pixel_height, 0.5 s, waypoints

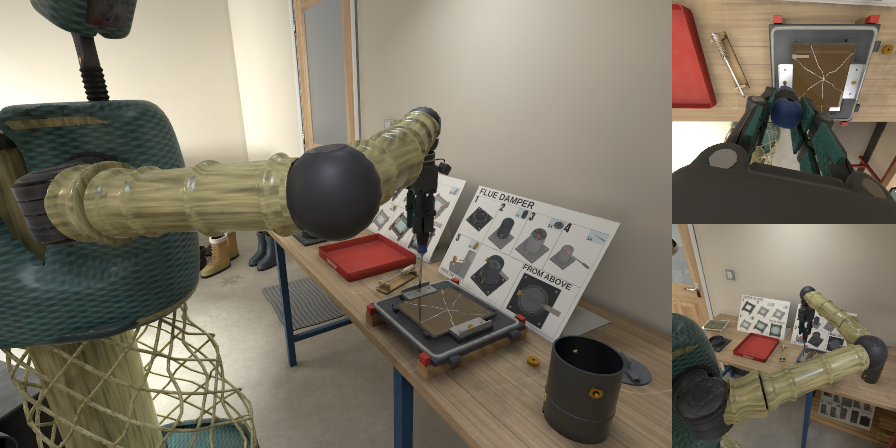R 189 317 881, 0 100 0, 15 0 -99, 31. Base. Camera 568, -2 33 94, 100 6 0

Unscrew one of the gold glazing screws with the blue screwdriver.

R419222250500599500491 B500500500
